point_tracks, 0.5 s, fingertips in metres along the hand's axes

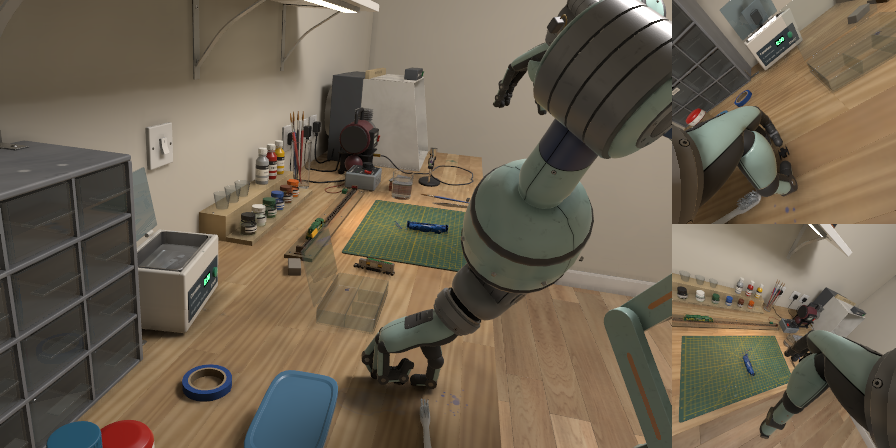R 394 -255 1126, -7 94 33, -51 -32 80, 96, tips 15 -12 123, 21 106 124, 4 106 125, -13 107 122. L 90 231 747, -7 94 33, 99 11 -12, 15, tips 17 -26 106, 17 -67 107, 7 -43 74, -10 -40 66. Camera 451, 7 -94 -33
0: (529.3, 45.5, 1.087)
1: (540.9, 108.2, 1.080)
2: (498.0, 100.8, 1.172)
3 thumb: (0.015, -0.012, 0.123)
4 index: (0.021, 0.106, 0.124)
5 middle: (0.004, 0.106, 0.125)
6 ring: (-0.013, 0.107, 0.122)
10: (407.8, 310.3, 0.707)
11: (410.6, 386.7, 0.745)
12: (386.3, 383.0, 0.749)
13 thumb: (0.017, -0.026, 0.106)
14 index: (0.017, -0.067, 0.107)
15 middle: (0.007, -0.043, 0.074)
16 ring: (-0.010, -0.040, 0.066)

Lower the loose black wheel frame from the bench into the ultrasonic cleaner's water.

10: (407.9, 310.6, 0.707)
11: (408.1, 386.6, 0.746)
12: (388.9, 383.7, 0.749)
13 thumb: (0.017, -0.031, 0.107)
14 index: (0.017, -0.062, 0.107)
15 middle: (0.007, -0.043, 0.075)
